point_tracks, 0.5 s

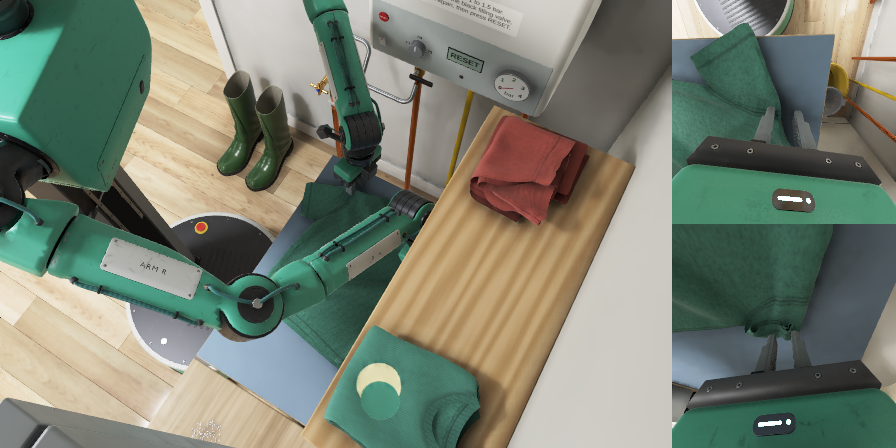R 215 100 1248, 34 59 74, 64 -72 28, 22. L 46 -93 1371, -3 47 88, 67 -64 36, 27. Base. Camera 2142, -6 -40 -91
0: (421.5, 237.6, 1.160)
1: (428.3, 276.1, 1.242)
2: (439.6, 261.9, 1.254)
10: (357.5, 154.8, 1.265)
11: (360.9, 177.7, 1.379)
12: (347.8, 190.0, 1.362)
base: (0.000, 0.000, 0.000)

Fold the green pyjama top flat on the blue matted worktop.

0: (396.5, 237.3, 1.123)
1: (404.4, 275.9, 1.210)
2: (414.5, 254.4, 1.229)
10: (350.9, 149.4, 1.246)
11: (358.9, 170.5, 1.362)
12: (341.9, 183.5, 1.347)
